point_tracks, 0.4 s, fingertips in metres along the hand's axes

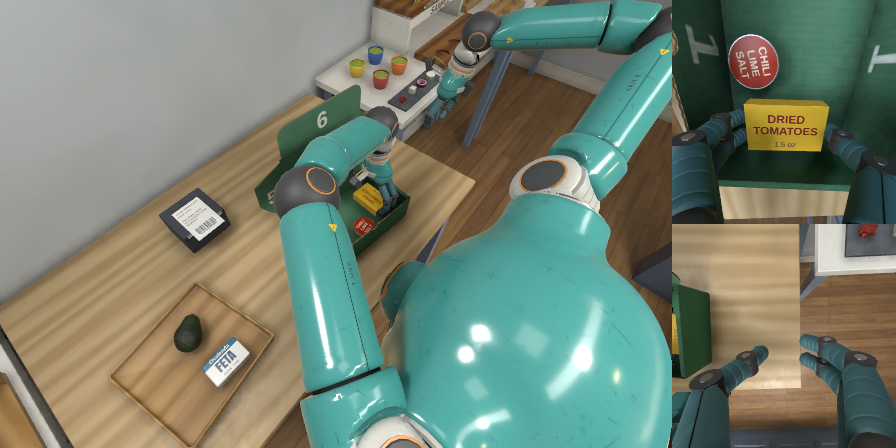R 259 -281 874, -13 44 89, 64 -64 42, 34, tips 0 -26 145, 12 25 146, -12 25 147. L 95 -72 870, 2 56 83, -67 -61 42, 80, tips 0 51 145, 12 -47 147, -12 -46 147. Base. Camera 1564, -1 -56 -83
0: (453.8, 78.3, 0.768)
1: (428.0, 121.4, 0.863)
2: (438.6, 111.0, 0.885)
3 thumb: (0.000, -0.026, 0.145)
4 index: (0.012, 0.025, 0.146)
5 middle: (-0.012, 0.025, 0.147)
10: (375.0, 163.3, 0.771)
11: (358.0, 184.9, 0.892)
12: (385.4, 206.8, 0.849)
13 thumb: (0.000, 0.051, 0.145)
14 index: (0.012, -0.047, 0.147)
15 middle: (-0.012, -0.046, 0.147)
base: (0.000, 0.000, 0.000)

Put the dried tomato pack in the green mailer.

0: (454.0, 78.2, 0.768)
1: (428.1, 121.4, 0.863)
2: (438.7, 110.9, 0.885)
10: (373.8, 173.4, 0.799)
11: (359.3, 194.4, 0.917)
12: (381.9, 212.8, 0.881)
13 thumb: (0.000, 0.044, 0.145)
14 index: (0.012, -0.042, 0.147)
15 middle: (-0.012, -0.041, 0.147)
